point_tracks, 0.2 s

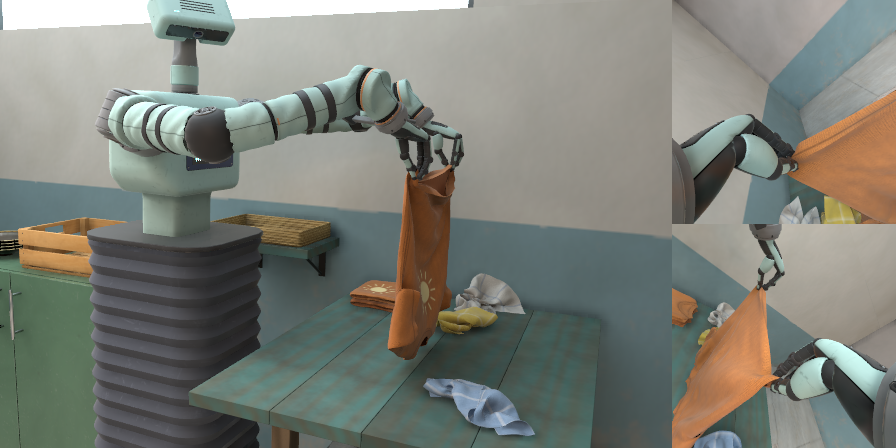R 157 -98 1218, 13 96 26, 85 -24 46, 0, tips 13 35 104, 19 46 105, 3 39 106. L 270 -136 1464, 16 98 13, -97 13 19, 0, tips 12 -32 105, 18 -41 105, 4 -40 104. Base. Camera 1324, 3 -99 -16
0: (409.1, 110.8, 1.187)
1: (411.4, 173.7, 1.213)
2: (419.5, 171.6, 1.222)
3: (0.013, 0.035, 0.104)
4: (0.019, 0.046, 0.105)
5: (0.003, 0.039, 0.106)
10: (443.2, 113.7, 1.449)
11: (445.8, 165.7, 1.466)
12: (454.4, 164.4, 1.462)
13: (0.012, -0.032, 0.105)
14: (0.018, -0.041, 0.105)
15: (0.004, -0.040, 0.104)
base: (0.000, 0.000, 0.000)

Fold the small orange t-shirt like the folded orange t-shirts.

0: (398.3, 96.3, 1.191)
1: (403.5, 158.9, 1.219)
2: (411.7, 156.4, 1.228)
3: (0.018, 0.072, 0.080)
4: (0.016, 0.023, 0.092)
5: (0.006, 0.025, 0.096)
10: (438.8, 101.6, 1.453)
11: (443.6, 153.4, 1.468)
12: (452.2, 151.8, 1.463)
13: (0.019, -0.071, 0.080)
14: (0.014, -0.014, 0.088)
15: (0.004, -0.028, 0.097)
